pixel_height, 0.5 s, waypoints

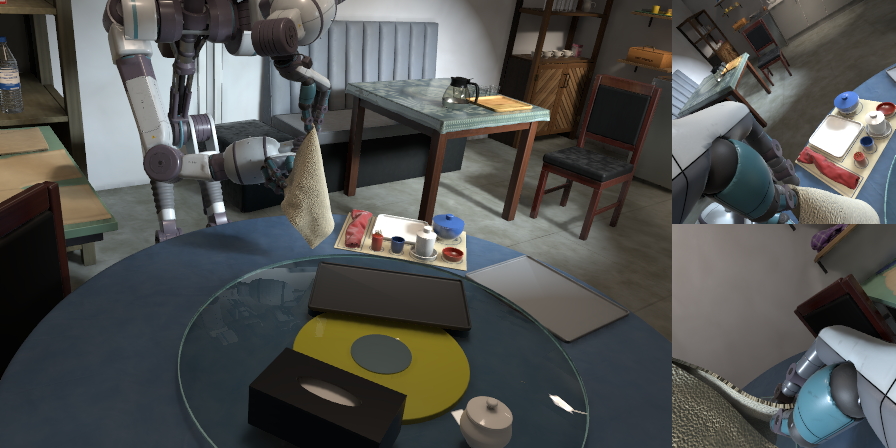R -84 607 1484, 26 25 -93, -95 -11 -30, 0, tips 22 47 154, 32 65 156, 6 56 152. L -23 415 1449, 3 100 4, -62 5 -78, 0, tips 21 -47 154, 32 -63 155, 6 -60 154. Base. Camera 794, 4 43 90, 100 -9 0

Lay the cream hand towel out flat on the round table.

R282184191499495504501t502524491i497483493m500498499 L311123378500510498500t503474490i497515493m500507496 B500500500
